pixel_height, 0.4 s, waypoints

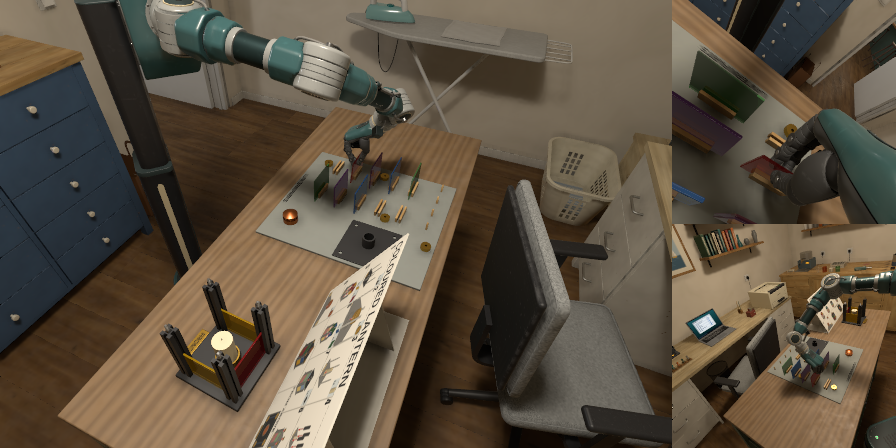R 73 695 986, 1 100 0, -91 0 41, 0, tips 15 37 124, 23 51 126, 5 51 125, -10 38 61, -22 41 51. Base. Camera 769, 1 70 71, 100 -2 0

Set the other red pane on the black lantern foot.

R357119212500500500500t502520492i497488495m500491495r500501500l500500500
